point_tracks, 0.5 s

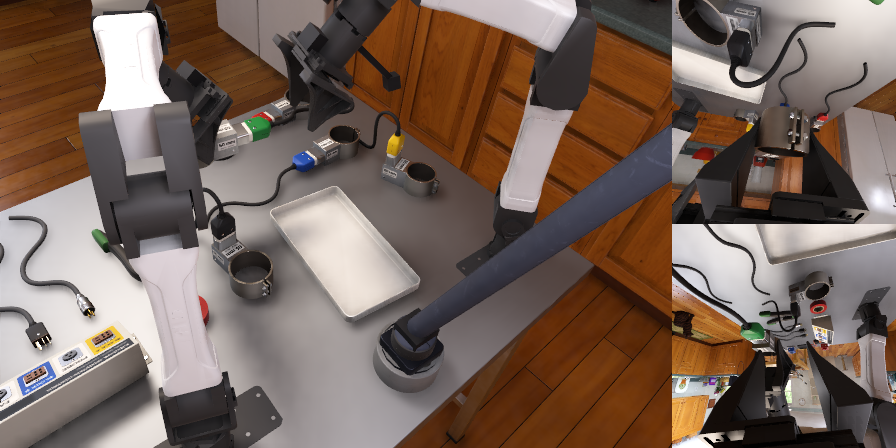R -46 -169 818, -65 67 36, 49 73 -48, 56. L -218 -117 842, 38 29 88, -67 -57 47, 56. Camera 1533, 7 -68 -73
0: (357.1, 49.3, 0.775)
1: (293.5, 96.0, 0.837)
2: (316.5, 127.7, 0.800)
10: (142.2, 112.4, 0.736)
11: (182.3, 136.4, 0.860)
12: (208.9, 160.9, 0.824)

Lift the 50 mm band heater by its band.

0: (340.2, 39.7, 0.792)
1: (278.5, 90.3, 0.845)
2: (303.8, 118.4, 0.808)
10: (152.0, 132.1, 0.685)
11: (192.4, 152.8, 0.808)
12: (219.3, 176.1, 0.780)
